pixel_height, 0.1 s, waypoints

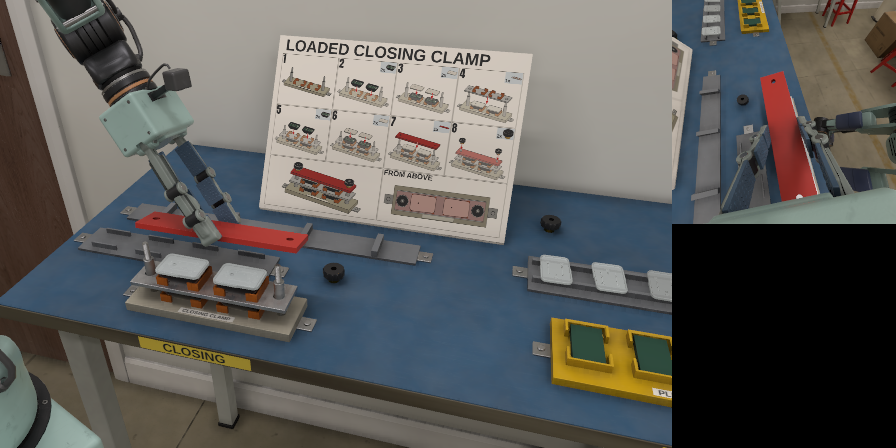R -160 417 659, 52 79 -33, -27 -22 -94, 47. Base. Camera 549, 0 54 84, 100 0 0

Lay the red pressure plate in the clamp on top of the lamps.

R203232119498501501490 B500500500
